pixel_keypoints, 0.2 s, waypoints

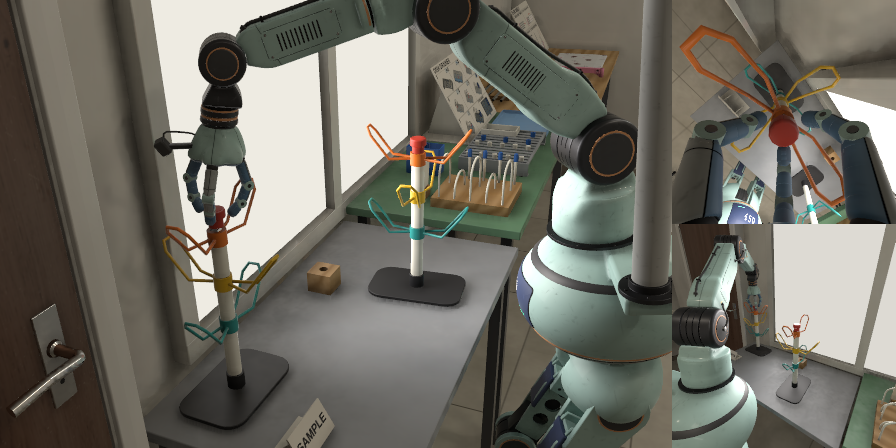R -205 -24 1138, -12 91 40, 3 -39 92, 46, tips 0 -31 146, 27 16 147, -27 16 147. Base. Camera 830, -4 -90 -43

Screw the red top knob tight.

R372376497373490500381467499t500500500i500500500m500500500 B500500500
